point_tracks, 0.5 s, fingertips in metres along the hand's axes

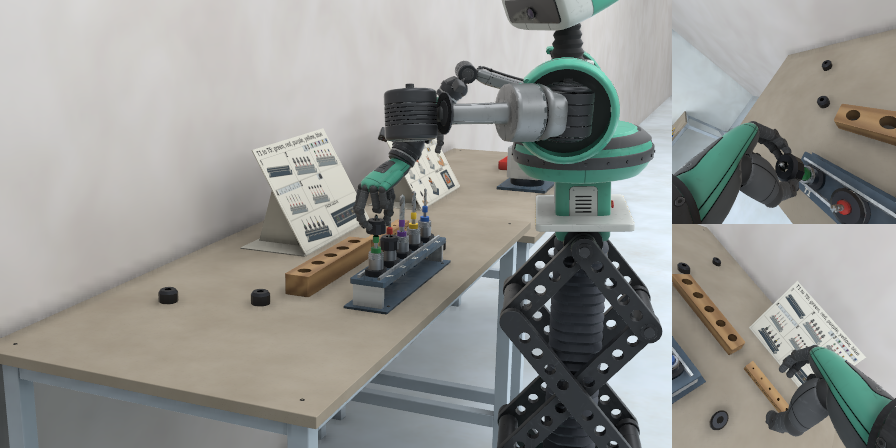R 226 -196 2490, 0 97 23, -99 -2 11, 58, tips 15 10 124, 24 83 125, 6 83 125, -10 40 66, -22 40 59. L 84 -5 2049, 1 97 24, 83 -14 54, 35, tips 15 -21 124, 24 -70 125, 6 -71 126, -10 -43 56, -22 -42 51. Base. Camera 1473, 0 -97 -24
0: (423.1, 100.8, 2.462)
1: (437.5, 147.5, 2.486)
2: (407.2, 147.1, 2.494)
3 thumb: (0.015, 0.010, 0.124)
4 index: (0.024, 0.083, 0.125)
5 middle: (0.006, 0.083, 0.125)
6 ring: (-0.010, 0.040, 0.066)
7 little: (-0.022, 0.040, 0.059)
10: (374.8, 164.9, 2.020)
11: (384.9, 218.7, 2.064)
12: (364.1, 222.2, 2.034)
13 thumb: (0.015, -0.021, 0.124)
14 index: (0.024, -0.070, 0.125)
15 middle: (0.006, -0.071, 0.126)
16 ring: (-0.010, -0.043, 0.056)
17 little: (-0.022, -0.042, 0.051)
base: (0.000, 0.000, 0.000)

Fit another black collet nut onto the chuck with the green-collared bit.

0: (423.2, 101.2, 2.462)
1: (437.7, 147.8, 2.486)
2: (407.2, 147.4, 2.494)
7 little: (-0.021, 0.040, 0.059)
10: (374.6, 175.2, 2.025)
11: (382.0, 229.1, 2.065)
12: (366.9, 231.8, 2.043)
13 thumb: (0.016, -0.047, 0.117)
14 index: (0.022, -0.059, 0.123)
15 middle: (0.005, -0.057, 0.121)
16 ring: (-0.011, -0.043, 0.056)
17 little: (-0.021, -0.041, 0.052)
